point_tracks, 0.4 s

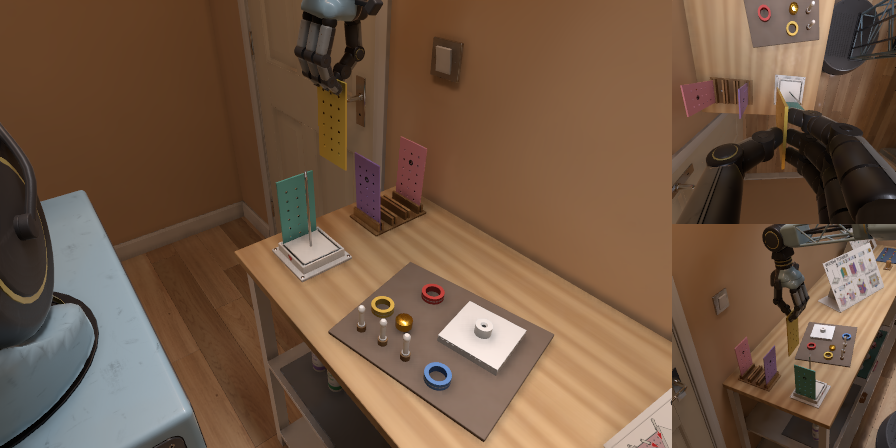R -8 -276 844, -8 84 53, -79 26 -55, 0, tips 0 -12 175, 30 9 177, 0 9 178, -30 10 178. Base. Camera 1474, -3 -82 -57
0: (336.0, 7.5, 0.780)
1: (334.8, 76.8, 0.849)
2: (326.3, 77.7, 0.838)
3: (0.000, -0.012, 0.175)
4: (0.030, 0.009, 0.177)
5: (0.000, 0.009, 0.178)
6: (-0.030, 0.010, 0.178)
base: (0.000, 0.000, 0.000)

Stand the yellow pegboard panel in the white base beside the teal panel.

0: (336.9, 72.5, 0.843)
1: (335.6, 132.2, 0.912)
2: (327.6, 133.6, 0.901)
3: (0.000, 0.011, 0.163)
4: (0.030, -0.003, 0.172)
5: (0.000, -0.003, 0.172)
6: (-0.030, -0.002, 0.172)
